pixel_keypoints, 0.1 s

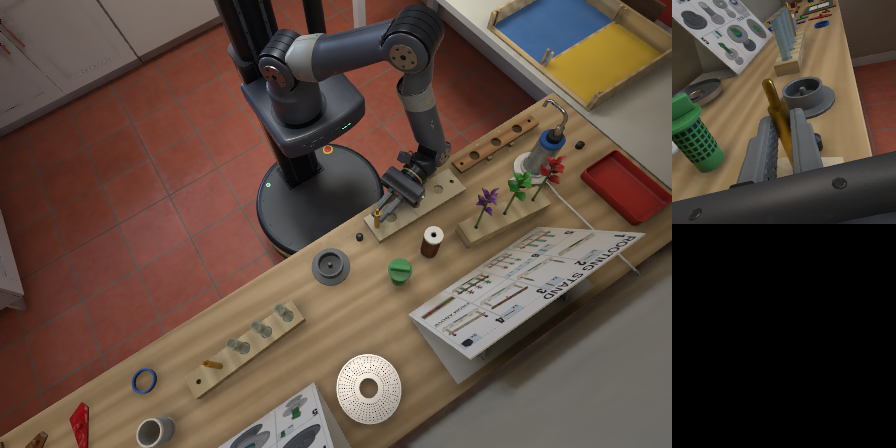R 110 -23 1015, -66 75 -8, -73 -60 33, 14. Base. Camera 1815, -10 -40 -91

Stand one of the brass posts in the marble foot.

R571434503545489505539482501 B500500500
